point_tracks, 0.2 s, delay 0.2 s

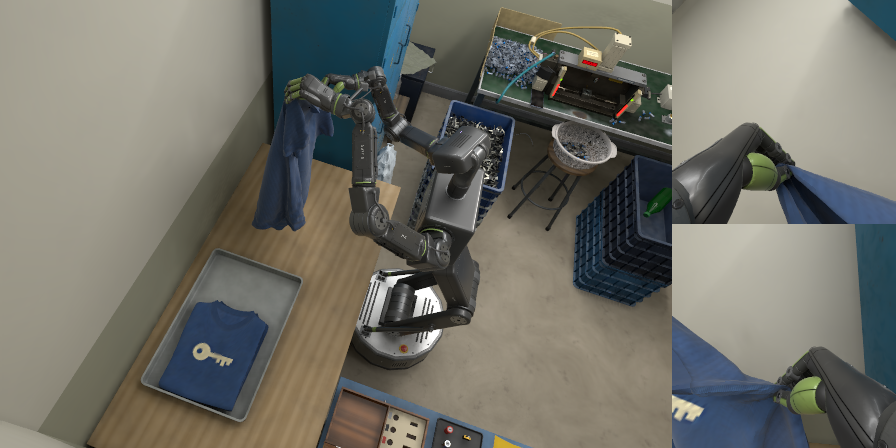R -56 -455 1657, -65 75 7, -75 -64 -16, 0, tips 16 40 126, 23 52 126, 3 47 125, -12 47 121, -28 49 109. L -126 -374 1306, -79 4 62, 49 64 59, 0, tips 13 -43 124, 22 -50 126, 3 -51 125, -12 -47 122, -28 -48 109. Base. Camera 2490, 9 -53 -84
0: (341.1, 72.4, 1.649)
1: (321.6, 99.8, 1.658)
2: (317.4, 96.1, 1.655)
3: (0.016, 0.040, 0.126)
4: (0.023, 0.052, 0.126)
5: (0.003, 0.047, 0.125)
6: (-0.012, 0.047, 0.121)
7: (-0.028, 0.049, 0.109)
10: (323.2, 83.1, 1.232)
11: (292.9, 95.5, 1.312)
12: (289.1, 89.9, 1.300)
13: (0.013, -0.043, 0.124)
14: (0.022, -0.050, 0.126)
15: (0.003, -0.051, 0.125)
16: (-0.012, -0.047, 0.122)
17: (-0.028, -0.048, 0.109)
base: (0.000, 0.000, 0.000)

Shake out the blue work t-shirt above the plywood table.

0: (344.1, 65.4, 1.605)
1: (322.5, 92.8, 1.632)
2: (318.5, 88.7, 1.627)
3: (0.020, 0.077, 0.106)
4: (0.018, 0.029, 0.116)
5: (0.005, 0.038, 0.121)
10: (319.7, 94.6, 1.222)
11: (290.1, 106.6, 1.304)
12: (286.2, 100.9, 1.293)
13: (0.020, -0.077, 0.107)
14: (0.018, -0.029, 0.116)
15: (0.005, -0.041, 0.120)
